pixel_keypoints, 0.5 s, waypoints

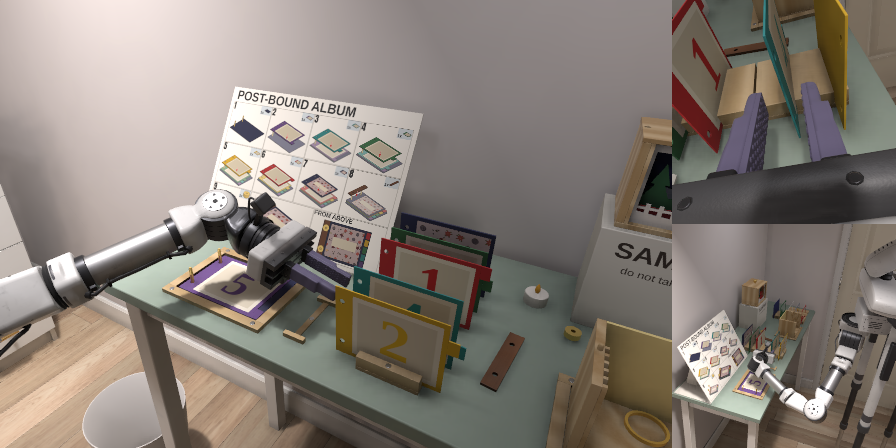R 0 87 647, 84 45 -30, -50 42 -76, 26. Base. Camera 468, 1 -88 -48

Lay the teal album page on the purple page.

R451550492525597491509623491 B500500500
